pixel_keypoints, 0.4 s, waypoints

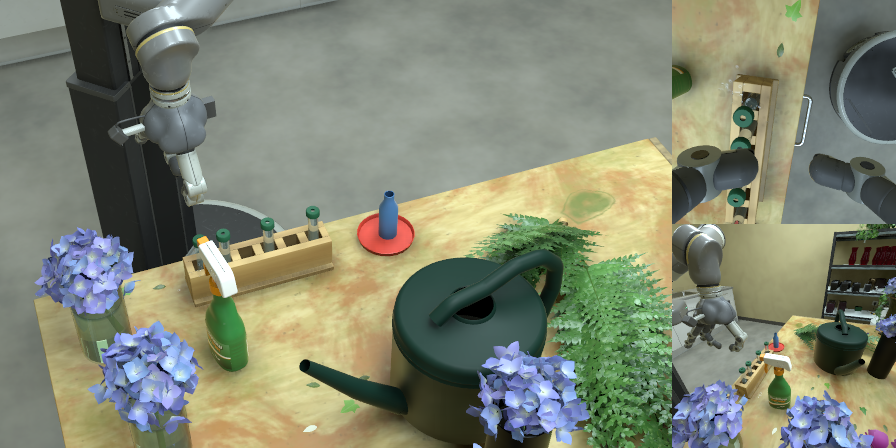R -245 -66 1707, 0 71 71, -42 -64 64, 34, tips 0 -30 158, 30 124 157, 0 28 160, -30 120 161. Camera 1378, 0 -70 -71

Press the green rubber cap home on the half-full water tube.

R334317492346418494336390492t500500500i500500500m500500500r500505496
